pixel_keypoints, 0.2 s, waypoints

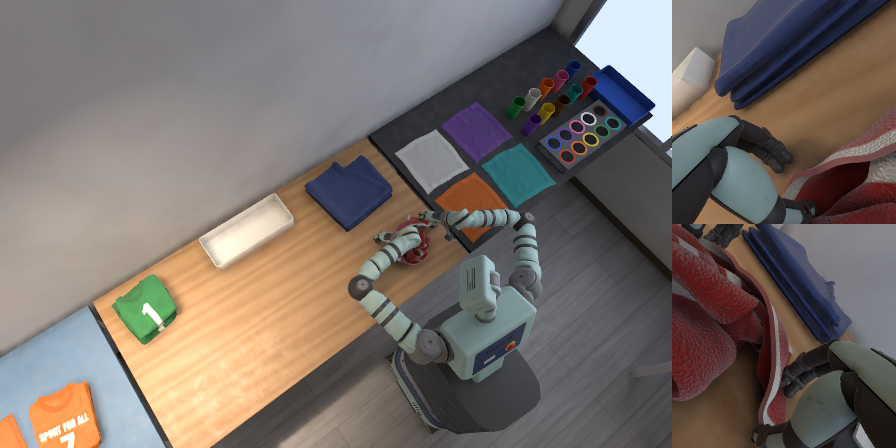R 392 -3 2060, -13 34 93, -82 -56 9, 38, tips 12 14 104, 18 64 105, 4 64 105. L 209 82 2011, 3 44 90, 89 40 -23, 38, tips 13 -14 104, 18 -65 105, 4 -65 105. Base. Camera 2662, 5 -39 -92

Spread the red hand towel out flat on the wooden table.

R598484502593502502584494501t501500500i499500500m500500500 L550510501555532500541522502t500500500i500500500m500500500 B500499500
